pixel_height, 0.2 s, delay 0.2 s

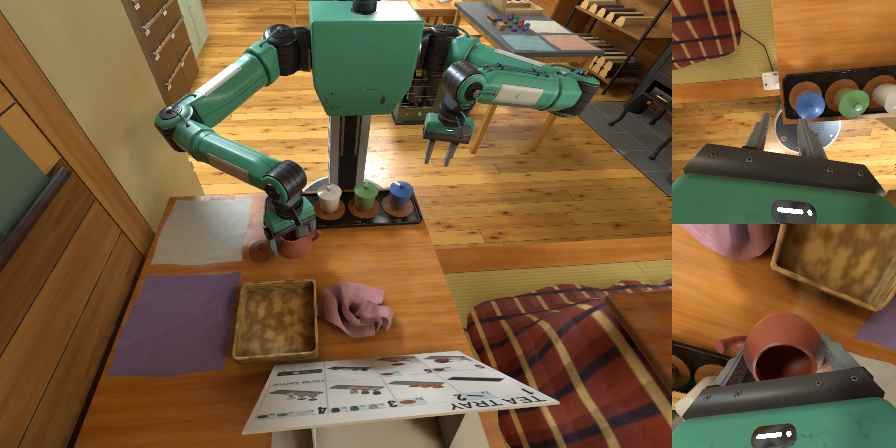R -98 639 482, 0 100 0, -82 0 -57, 100. L 284 506 663, 0 100 1, -98 0 18, 40. Base. Camera 725, 2 76 65, 100 -2 0

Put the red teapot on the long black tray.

R291233086500500500492 L436159219 B500500500
